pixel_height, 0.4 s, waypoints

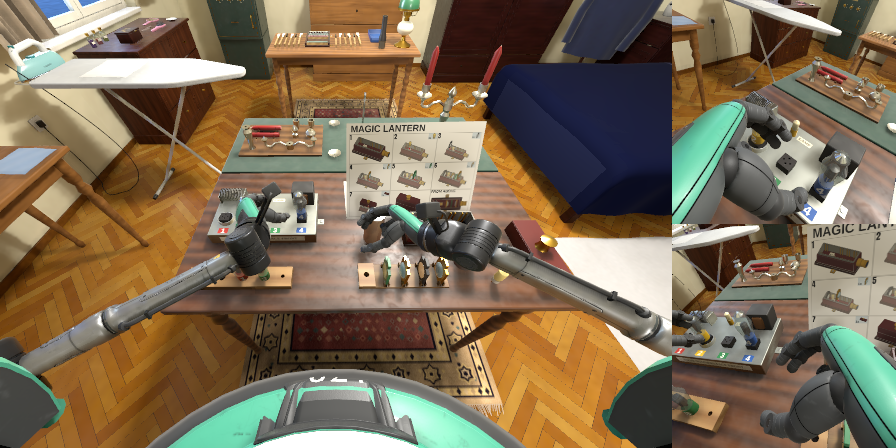R 65 435 316, -74 67 1, 2 1 100, 52, tips 15 13 124, 24 80 125, 6 80 125, -10 40 66, -21 39 60. L -152 448 406, 37 67 65, 83 8 -55, 52, tips 15 -13 124, 24 -80 125, 6 -80 125, -9 -40 65, -21 -39 59. Base. Head 0 50. Camera 641, 0 78 62, 100 0 0

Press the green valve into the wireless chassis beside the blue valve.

R365234206500500500501t500500500i500500500r500500500l500500499 L249245170491510495501t500501500i500501500m500499500r500500501l500500500 B500500500
